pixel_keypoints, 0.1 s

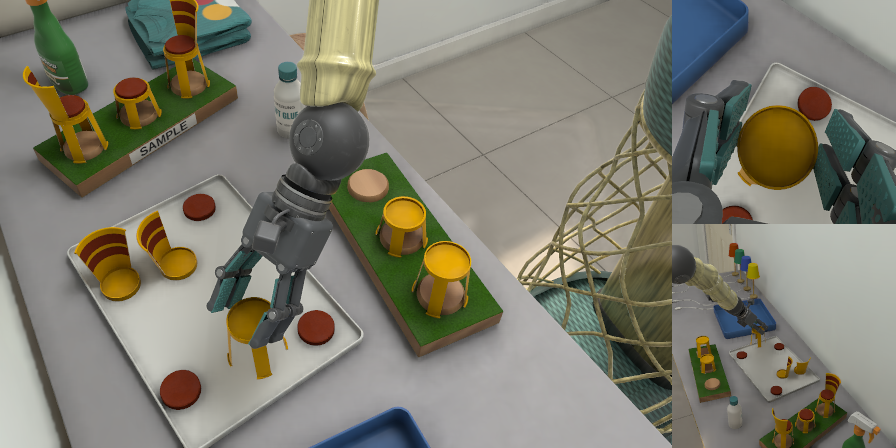R -105 107 756, -42 86 29, -75 -51 42, 61. Base. Camera 797, 0 -64 -77

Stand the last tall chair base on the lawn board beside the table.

R453501501435657502391602500 B500500500
